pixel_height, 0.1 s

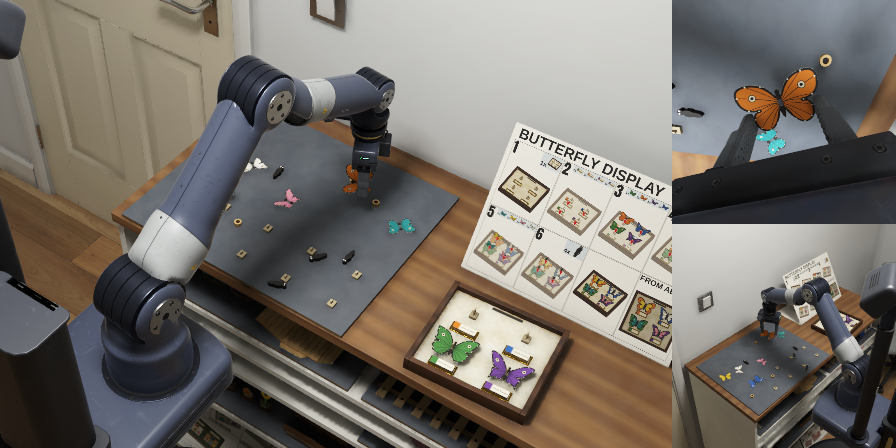R 99 1356 1430, 0 100 1, 13 -1 99, 65. Base. Camera 1443, 2 72 69, 100 -3 0

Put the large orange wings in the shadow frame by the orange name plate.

R378193086500534500497 B500500500
